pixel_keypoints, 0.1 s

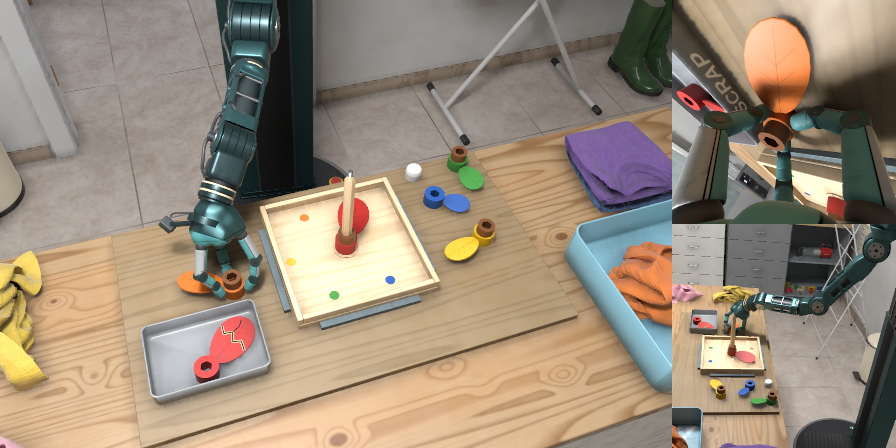R -184 104 1103, 15 90 42, 65 -41 65, 31, tips 0 -26 152, 15 9 137, -25 14 154. Camera 966, 3 -62 -78

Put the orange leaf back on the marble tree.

R380495499387593504403578495t500506499i500499500m505497498
